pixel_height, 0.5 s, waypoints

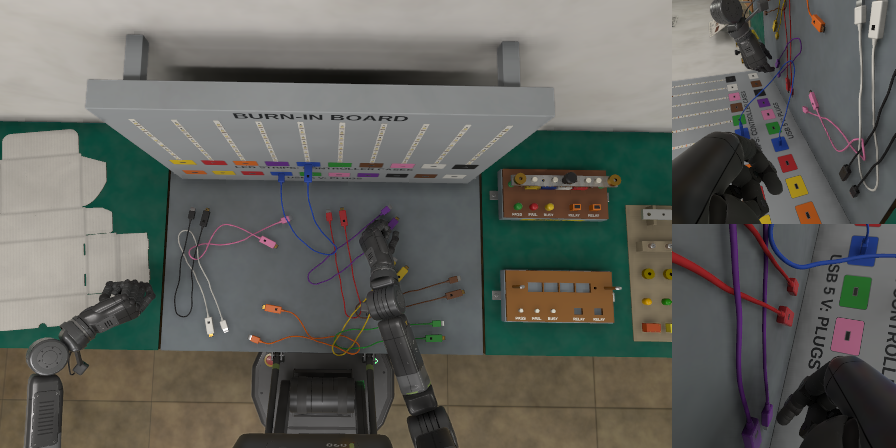R 142 1242 147, 54 58 61, -75 0 66, 16, tips 15 25 124, 15 69 125, 6 44 74, -10 40 66, -21 39 60. L -446 1113 16, 1 58 81, -100 0 1, 16, tips 17 -25 106, 17 -69 108, 6 -43 74, -10 -40 66, -21 -39 60. Base. Camera 1275, 1 99 13, 100 -1 0

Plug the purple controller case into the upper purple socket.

R387229025500500500493t500505500i500495500m500500499l500500500 L132279163500500500501t500500500i500500500m500500500r500500499l501500500
